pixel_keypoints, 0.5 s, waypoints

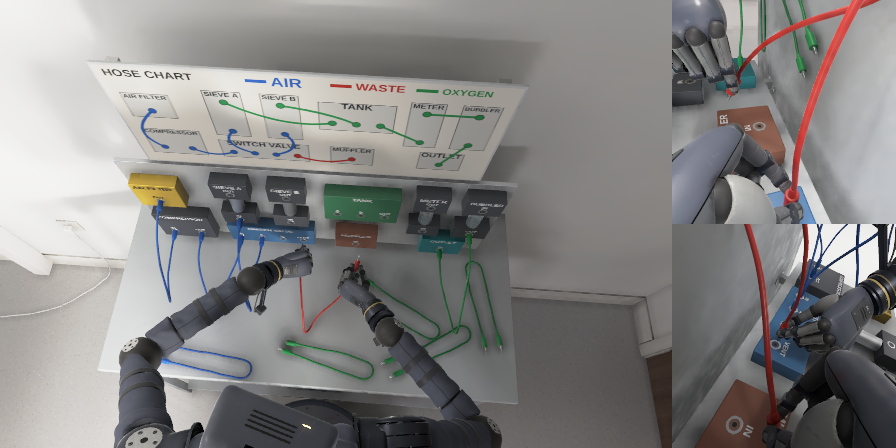R 54 123 1386, 12 -75 65, -99 -11 6, 2, tips 18 33 124, 16 55 126, 7 45 63, -10 43 56, -22 42 51. L -98 90 1440, 7 -40 91, -100 -9 4, 2, tips 16 -34 124, 16 -56 126, 6 -45 63, -10 -43 56, -22 -42 51. Base. Camera 1442, -1 -42 -91

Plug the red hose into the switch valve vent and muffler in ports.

R514619500520565500515563500t499528487i506470484m500500500r500500500l501500500 L460571503464540503468541503t505471487i506531484m500500500r500500500l500500500 B500500500
